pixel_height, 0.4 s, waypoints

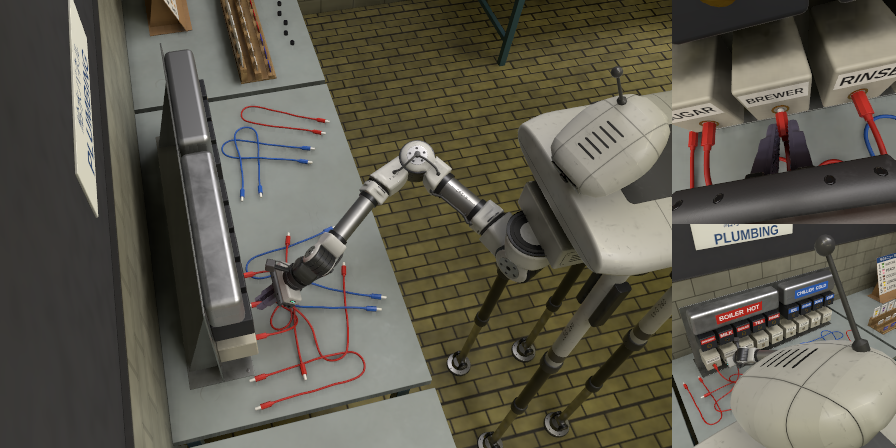R -158 1560 829, -69 70 -17, -26 -2 97, 12. Base. Camera 1640, 2 82 57, 100 -3 0

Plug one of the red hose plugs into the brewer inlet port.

R252303079499500502488 B500500500
